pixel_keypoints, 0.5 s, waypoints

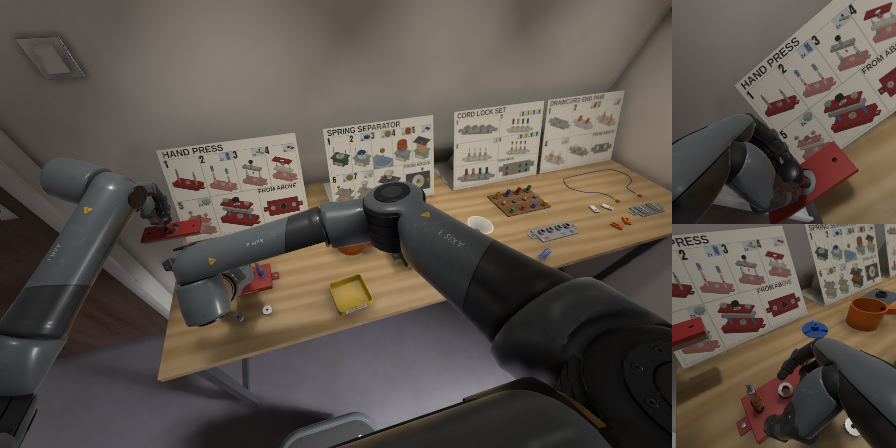R -283 136 628, -57 37 74, 56 -49 67, 30, tips 17 14 124, 26 78 125, 6 44 75, -13 40 67. L -453 -18 638, 1 68 74, 27 71 -65, 22, tips 17 -25 123, 25 -66 125, 6 -61 125, -14 -43 56. Base. Head -14 47. Camera 655, 0 -68 -73

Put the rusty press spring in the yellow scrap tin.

R399561547380584547393570534t500507500i499494500m500500500r500500500 L297431497324493506326482491t502480495i499511497m500509496r500500500 B500500500 E501500
